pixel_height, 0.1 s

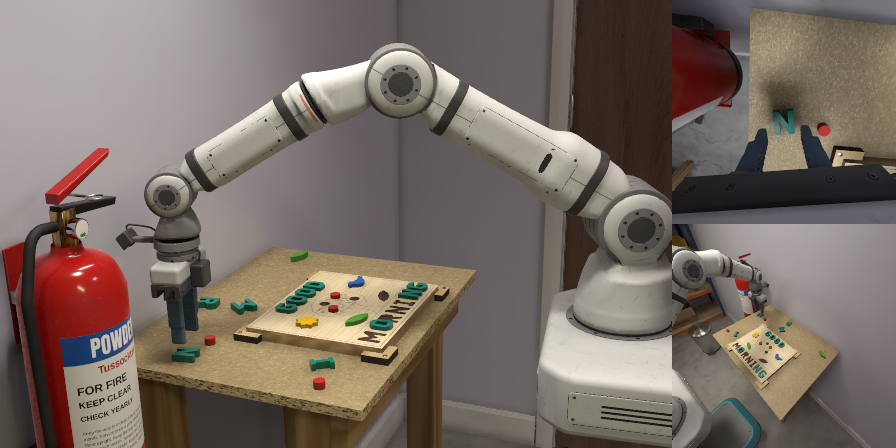R -252 529 1221, 1 100 0, 23 0 97, 40. Base. Camera 579, -1 29 96, 100 3 0

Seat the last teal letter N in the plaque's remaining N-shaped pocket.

R184329048500500501500 B500500500
